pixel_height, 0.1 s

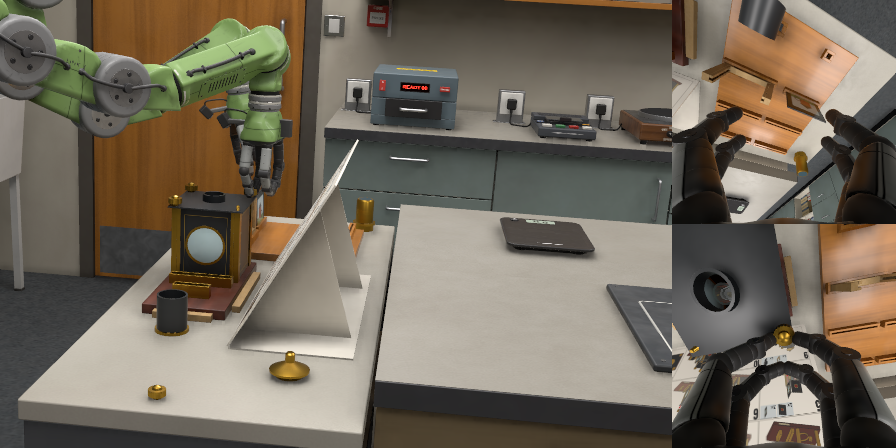R -117 377 1690, 0 100 0, 27 0 96, 15, tips 18 -15 146, 18 16 146, -18 5 142, -18 -5 142. L -154 372 1926, 19 98 6, -30 0 96, 93, tips 18 54 147, 18 -54 146, -18 -54 147, -18 54 147. Base. Camera 543, 1 25 97, 100 -6 0

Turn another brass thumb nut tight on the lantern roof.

R260189166500500500485t501527485i498459475m500473482r500527482 L251161172500500500501t500500500i500500500m500500500r500500500 B500500500
